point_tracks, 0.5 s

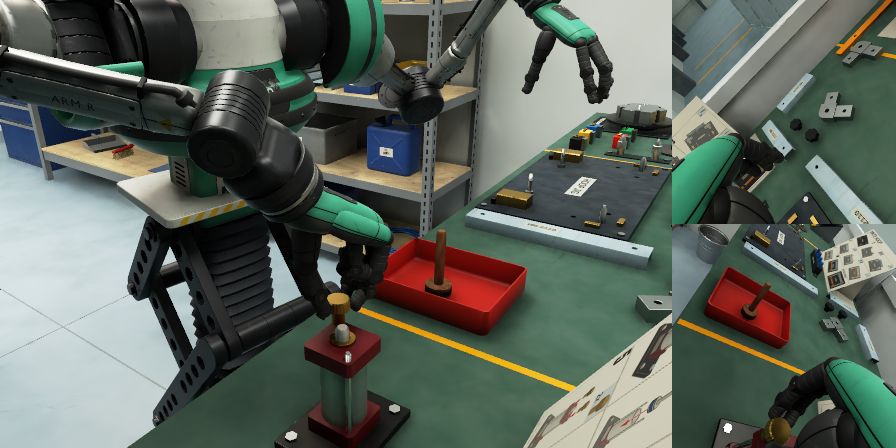R 2 74 560, 2 92 40, 81 -25 53, 18, tips 15 30 125, 24 62 126, 7 63 126, -10 41 57, -22 42 51. L 367 -217 925, 3 92 40, -66 -28 70, 96, tips 15 12 123, 21 -106 124, 4 -106 125, -12 -107 122, -28 -104 102. Base. Camera 435, -2 -92 -40
0: (334.6, 183.5, 0.512)
1: (321.2, 304.1, 0.550)
2: (351.8, 292.0, 0.570)
3: (0.015, 0.030, 0.125)
4: (0.024, 0.062, 0.126)
5: (0.007, 0.063, 0.126)
6: (-0.010, 0.041, 0.057)
7: (-0.022, 0.042, 0.051)
10: (569.2, 11.9, 0.878)
11: (527.4, 86.0, 0.966)
12: (593.8, 94.4, 0.885)
13: (0.015, 0.012, 0.123)
14: (0.021, -0.106, 0.124)
15: (0.004, -0.106, 0.125)
16: (-0.012, -0.107, 0.122)
17: (-0.028, -0.104, 0.102)
base: (0.000, 0.000, 0.000)

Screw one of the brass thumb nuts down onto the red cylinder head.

0: (333.4, 183.8, 0.512)
1: (325.0, 297.5, 0.562)
2: (347.6, 298.7, 0.559)
3: (0.017, 0.042, 0.121)
4: (0.023, 0.054, 0.124)
5: (0.006, 0.057, 0.123)
6: (-0.010, 0.042, 0.056)
7: (-0.021, 0.041, 0.051)
10: (569.3, 11.8, 0.877)
11: (527.4, 86.0, 0.965)
12: (593.9, 94.4, 0.884)
